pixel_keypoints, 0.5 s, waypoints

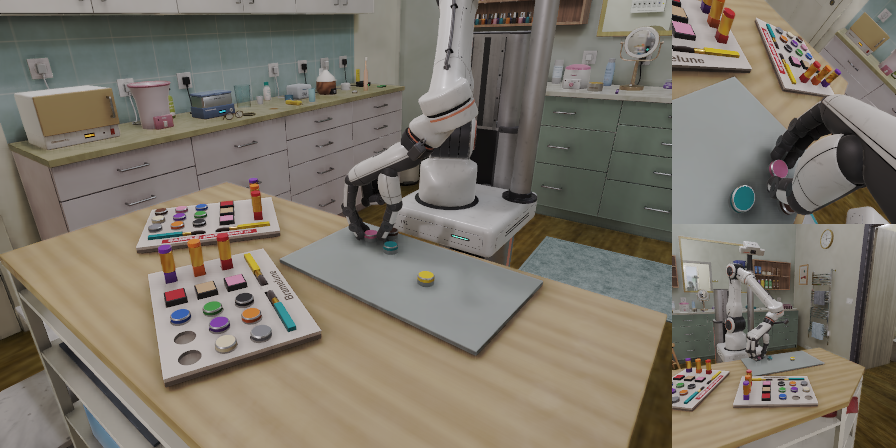R 75 13 922, 3 91 41, -87 -18 45, 21, tips 21 46 176, 34 88 178, 9 88 178, -14 57 87, -30 57 78. Base. Camera 421, -3 -91 -40

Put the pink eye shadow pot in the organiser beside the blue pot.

R520396444527486451515482444t501511497i499493498m500495498r499501495l500502495 B500500500
